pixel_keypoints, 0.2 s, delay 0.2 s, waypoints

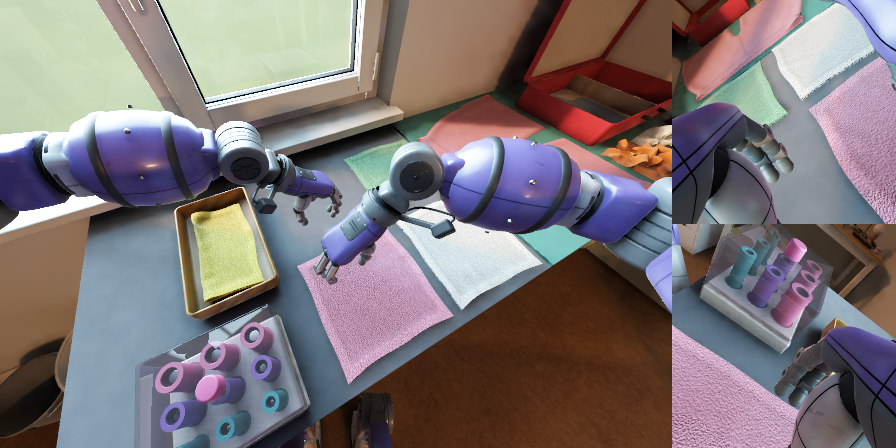R 22 85 435, 0 56 83, -90 37 -25, 52, tips 15 13 125, 24 80 125, 6 80 126, -10 40 66. L -40 -20 511, -1 57 82, -89 36 -26, 51, tips 15 -14 125, 23 -79 125, 6 -80 126, -10 -40 66. Base. Head 0 55. Camera 493, 0 -57 -82

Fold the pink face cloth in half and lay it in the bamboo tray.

R560572451563595464529623458t500500500i500500500m500500500r500499501 L512467460497528470522512466t500500500i500500500m500500500r500501501 B500500500 E499500
